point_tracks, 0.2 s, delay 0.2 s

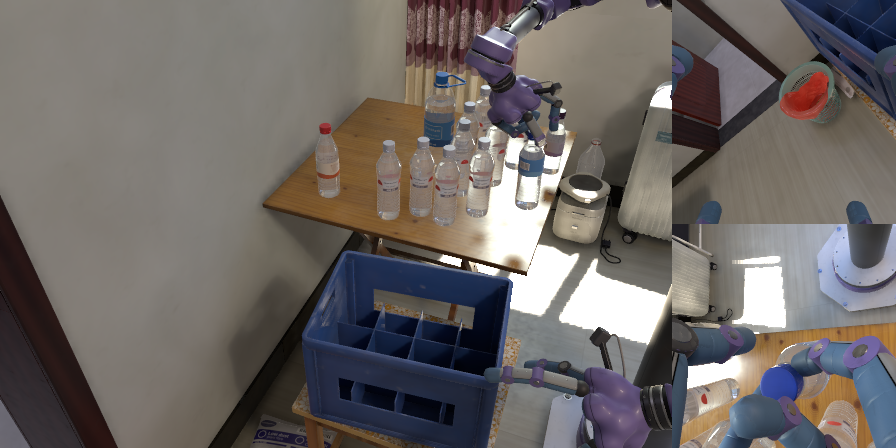R 488 -213 1470, 58 59 56, -80 56 23, 2, tips 0 -47 179, 21 2 173, 0 -26 113, -20 1 173. L 304 313 954, -76 28 58, 33 -60 73, 195, tips 0 110 179, 110 0 179, 0 -110 179, -110 0 179. Camera 1674, -5 -80 -60
0: (514.2, 101.8, 1.402)
1: (538.2, 133.6, 1.468)
2: (530.4, 138.9, 1.473)
3: (0.000, -0.047, 0.179)
4: (0.021, 0.002, 0.173)
5: (0.000, -0.026, 0.113)
6: (-0.020, 0.001, 0.173)
10: (603.2, 412.0, 0.884)
11: (532.3, 367.1, 1.033)
12: (518.6, 481.5, 0.876)
13: (0.000, 0.110, 0.179)
14: (0.110, 0.000, 0.179)
15: (0.000, -0.110, 0.179)
16: (-0.110, 0.000, 0.179)

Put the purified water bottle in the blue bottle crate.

0: (506.1, 102.5, 1.381)
1: (533.2, 139.6, 1.429)
2: (524.6, 143.7, 1.438)
4: (0.007, 0.000, 0.165)
5: (0.000, -0.026, 0.114)
6: (-0.007, 0.000, 0.165)
10: (603.3, 412.2, 0.884)
11: (532.4, 367.2, 1.033)
12: (518.7, 481.7, 0.876)
